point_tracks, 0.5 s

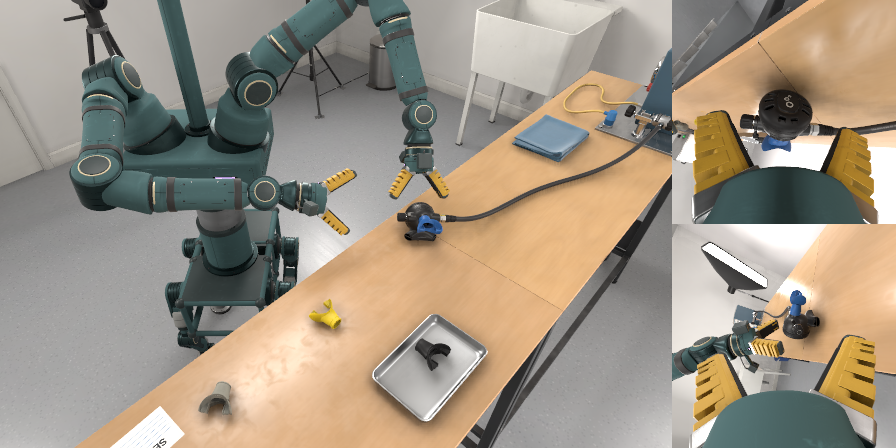R 36 -48 1024, 98 9 18, -12 98 15, 87. L 203 -64 1115, 1 100 10, 100 -2 10, 85. Camera 781, -2 -74 -67
0: (297.9, 196.2, 1.002)
1: (353.9, 178.0, 1.016)
2: (348.0, 225.0, 1.032)
10: (418.0, 147.3, 1.103)
11: (438.6, 196.5, 1.120)
12: (396.8, 197.2, 1.110)

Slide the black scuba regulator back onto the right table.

0: (297.1, 195.7, 0.999)
1: (353.2, 177.2, 1.014)
2: (347.4, 224.4, 1.029)
10: (417.6, 147.5, 1.104)
11: (438.8, 196.5, 1.121)
12: (396.0, 197.5, 1.111)
